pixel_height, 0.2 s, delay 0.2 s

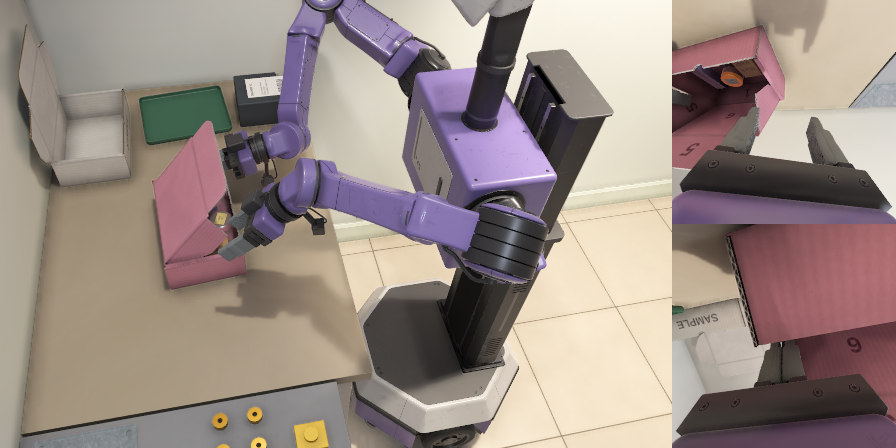R -263 946 943, -94 21 -25, 25 -2 -97, 6. L -153 867 691, -69 72 2, -12 -8 -99, 67. Base. Camera 1047, 3 77 64, 100 -4 0

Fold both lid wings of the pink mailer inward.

R197167101500500500494 L203200265485562457511 B500500500
